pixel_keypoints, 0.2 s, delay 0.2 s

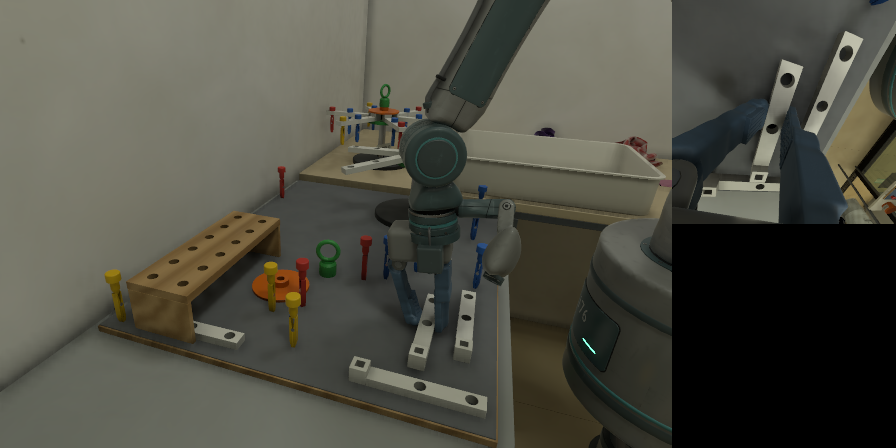R 146 139 627, 11 92 36, 94 3 -35, 21. Base. Camera 409, 3 -91 -41

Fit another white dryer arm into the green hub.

R608458560599568552617573548 B500500500
